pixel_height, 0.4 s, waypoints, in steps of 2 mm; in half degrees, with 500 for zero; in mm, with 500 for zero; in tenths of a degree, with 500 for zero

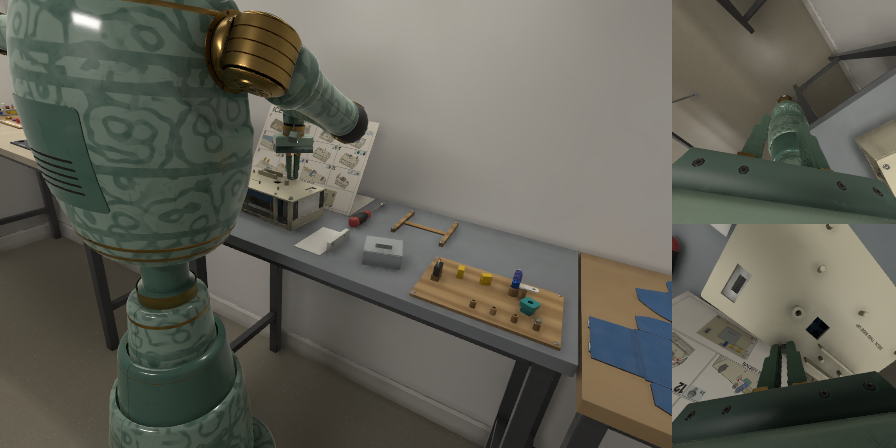R -106 368 1138, 0 100 -1, -95 0 -32, 9. L -547 309 1149, 0 100 0, 99 0 12, 38. Base. Camera 1332, 3 42 91, 100 -7 0

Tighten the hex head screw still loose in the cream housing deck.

R291174481500606499491 L144143512 B500500500
